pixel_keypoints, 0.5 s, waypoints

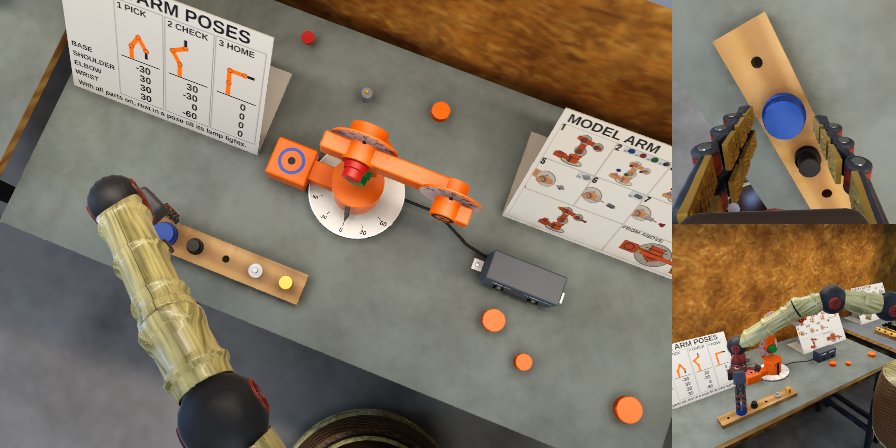R -344 12 1357, -1 17 99, 72 -68 12, 58. Base. Camera 1417, 0 -17 -99

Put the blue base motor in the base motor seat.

R311496519312532517341491517 B500500500
